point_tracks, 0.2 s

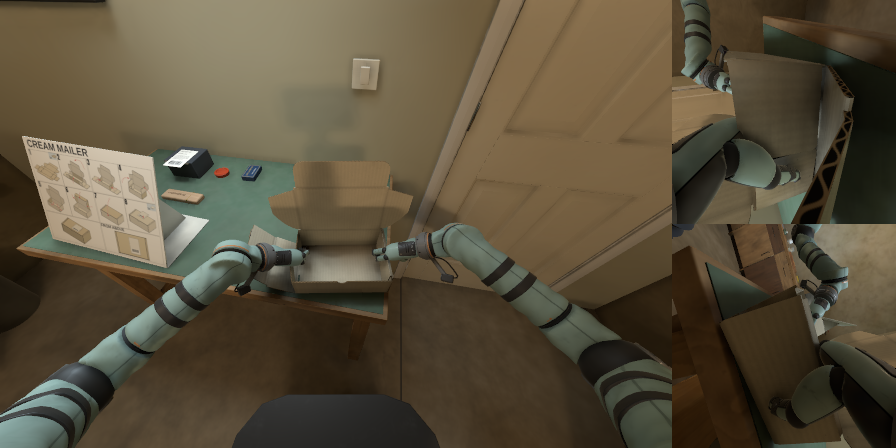R 131 95 623, -27 29 92, -96 -7 -26, 8, tips 10 31 102, 17 50 104, 3 51 103. L -108 82 626, 4 -7 100, -100 -3 3, 0, tips 13 -35 105, 18 -45 105, 3 -46 106. Base. Head 0 40. Camera 554, 0 -67 -74
0: (406.0, 249.1, 0.513)
1: (386.5, 257.1, 0.627)
2: (377.4, 256.8, 0.620)
3: (0.010, 0.031, 0.102)
4: (0.017, 0.050, 0.104)
5: (0.003, 0.051, 0.103)
10: (285.5, 262.8, 0.506)
11: (293.0, 252.2, 0.626)
12: (300.1, 252.5, 0.626)
13: (0.013, -0.035, 0.105)
14: (0.018, -0.045, 0.105)
15: (0.003, -0.046, 0.106)
base: (0.000, 0.000, 0.000)
head: (-0.001, 0.700)

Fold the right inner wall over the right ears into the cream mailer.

0: (406.2, 249.5, 0.514)
1: (385.5, 257.1, 0.628)
2: (378.8, 256.9, 0.622)
3: (0.015, 0.046, 0.096)
4: (0.017, 0.039, 0.100)
5: (0.004, 0.048, 0.102)
10: (285.9, 263.1, 0.511)
11: (293.2, 252.8, 0.631)
12: (300.2, 253.1, 0.630)
13: (0.021, -0.056, 0.096)
14: (0.016, -0.033, 0.099)
15: (0.004, -0.039, 0.103)
